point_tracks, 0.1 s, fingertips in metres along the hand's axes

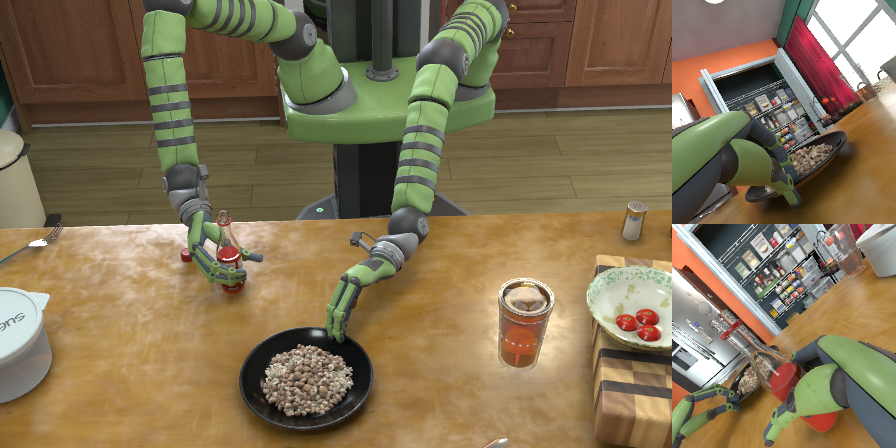R -169 78 1642, 85 50 -17, -47 57 -67, 39, tips 15 13 146, 23 69 144, 6 66 143. L 6 195 1531, -34 94 -4, 38 18 91, 8, tips 15 -26 147, 23 -49 144, 6 -50 144. Camera 1139, -3 -78 -63
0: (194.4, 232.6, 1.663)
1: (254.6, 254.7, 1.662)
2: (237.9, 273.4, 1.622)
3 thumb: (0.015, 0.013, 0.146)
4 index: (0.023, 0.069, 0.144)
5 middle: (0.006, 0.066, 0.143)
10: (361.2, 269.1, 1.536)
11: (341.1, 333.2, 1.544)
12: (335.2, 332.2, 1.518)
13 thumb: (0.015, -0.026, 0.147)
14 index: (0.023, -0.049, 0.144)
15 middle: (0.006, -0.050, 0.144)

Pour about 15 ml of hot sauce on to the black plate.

0: (194.4, 232.5, 1.663)
1: (254.4, 254.9, 1.661)
2: (238.2, 273.0, 1.623)
5 middle: (0.006, 0.062, 0.143)
10: (361.3, 269.3, 1.537)
11: (340.3, 333.3, 1.541)
12: (336.1, 332.6, 1.523)
13 thumb: (0.015, -0.029, 0.147)
14 index: (0.022, -0.047, 0.143)
15 middle: (0.006, -0.048, 0.143)
